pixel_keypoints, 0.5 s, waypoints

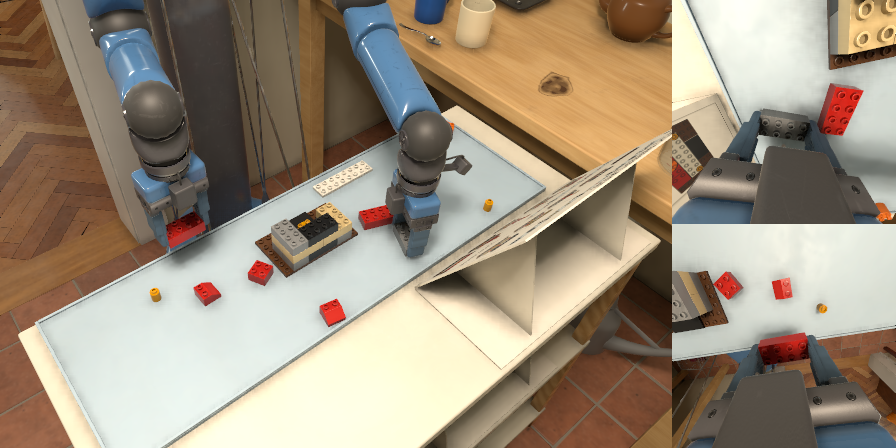R -244 2 925, -3 68 74, -77 46 -45, 62. L 128 19 1038, -3 67 74, -28 -71 64, 62. Base. Camera 804, 3 -67 -74

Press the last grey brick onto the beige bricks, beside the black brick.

R332416500365485498326516503 L580422477563476476579520481 B500500500
